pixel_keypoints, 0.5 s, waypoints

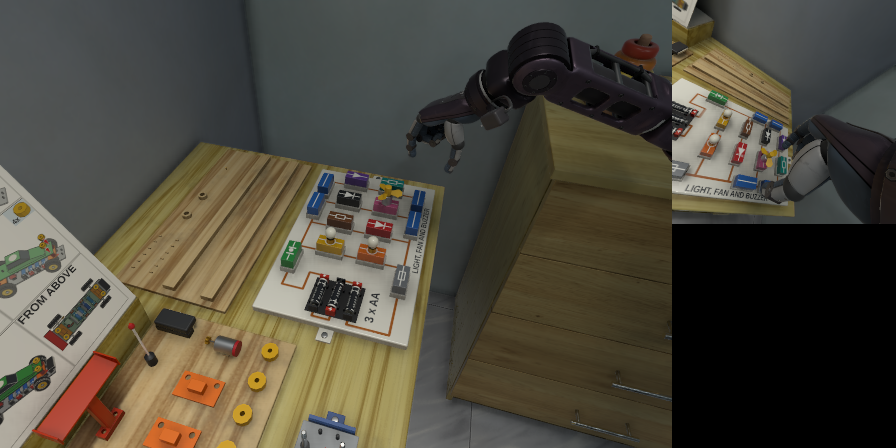R 146 -102 641, -3 72 70, -79 -44 42, 33, tips 13 8 105, 12 70 106, 5 36 62, -9 34 55, -18 33 50. Base. Camera 568, 2 -72 -70

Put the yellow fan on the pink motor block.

R612289488613410487580390492t500500500i500501500m500500500r500500500l500500500 B500500500
